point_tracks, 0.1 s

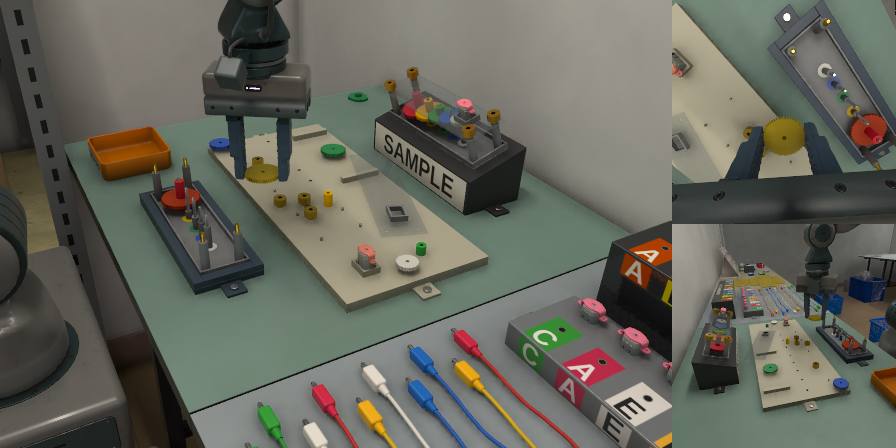R -86 -66 789, -1 85 53, -100 -6 7, 40. Camera 1275, 1 -85 -53
0: (255.9, 67.4, 0.725)
1: (286.5, 168.2, 0.786)
2: (236.1, 165.7, 0.791)

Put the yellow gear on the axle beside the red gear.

0: (219.0, 65.1, 0.730)
1: (235.6, 163.1, 0.796)
2: (218.5, 164.5, 0.793)
